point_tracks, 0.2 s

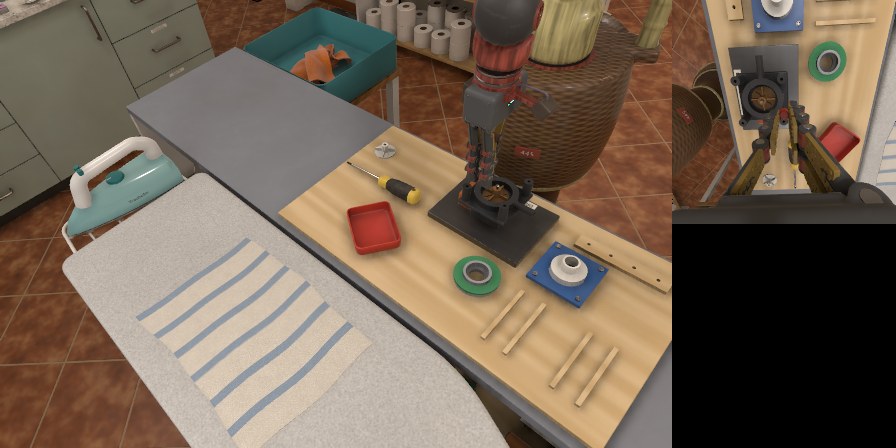R 254 -91 819, 13 65 75, -71 59 -39, 13. Camera 747, -12 -65 -75
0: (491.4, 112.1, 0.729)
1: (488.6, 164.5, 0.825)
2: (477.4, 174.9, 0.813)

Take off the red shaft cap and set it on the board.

0: (465.1, 142.5, 0.739)
1: (463.0, 192.8, 0.833)
2: (455.9, 199.4, 0.825)
